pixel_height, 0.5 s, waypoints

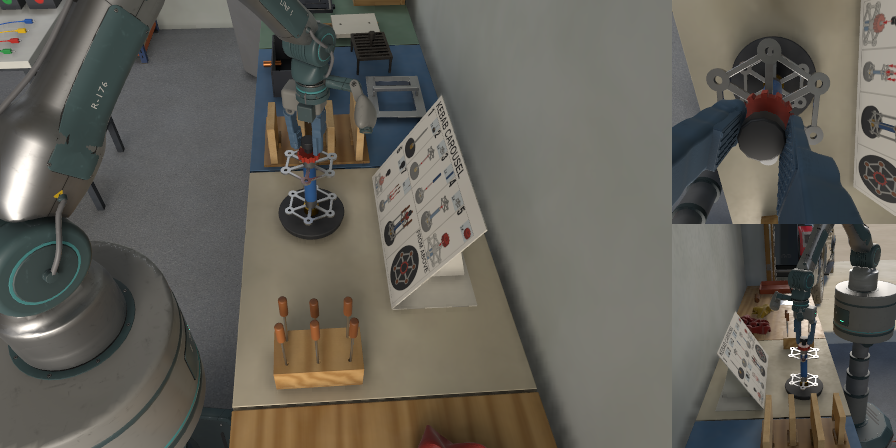R -42 706 841, 2 100 0, 94 -1 -33, 32. Base. Camera 944, 0 75 66, 100 -1 0

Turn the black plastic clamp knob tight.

R317142242501429504511 B500500500
